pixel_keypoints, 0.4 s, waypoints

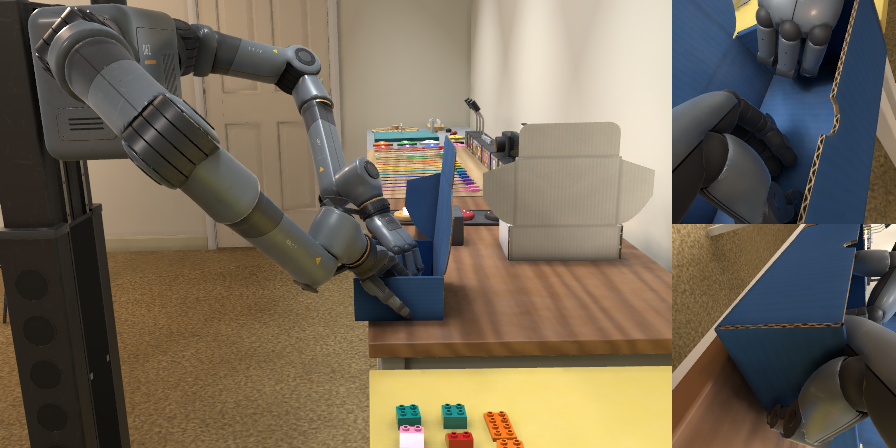R 119 149 1207, 64 76 9, 12 -21 97, 5, tips 15 34 123, 24 55 122, 6 56 123, -13 56 120. L 108 117 1344, 4 96 26, -64 -18 75, 22, tips 16 -26 123, 25 -63 123, 6 -65 124, -14 -68 121. Base. Camera 1247, -4 -97 -25

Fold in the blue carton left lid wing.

R525561499568640502568634498t503517495i500497499m500497499r500498499 L555502500547586501564595498t501500501i500495502m500497501r500500500 B500500499
